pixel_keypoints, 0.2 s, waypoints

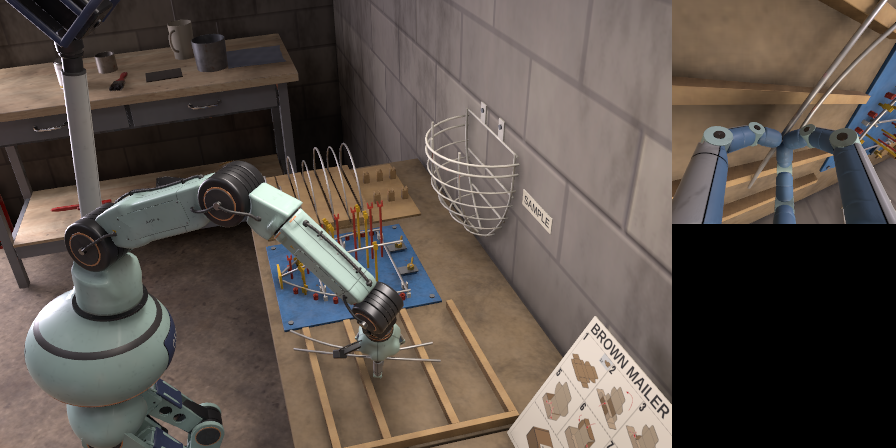R 96 290 1471, 7 53 84, 9 -85 52, 2, tips 0 -12 132, 6 4 132, -6 4 133. Base. Camera 1871, -7 -85 -53

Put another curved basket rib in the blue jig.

R543647508542696501543687500t500503499i497497497m504497497
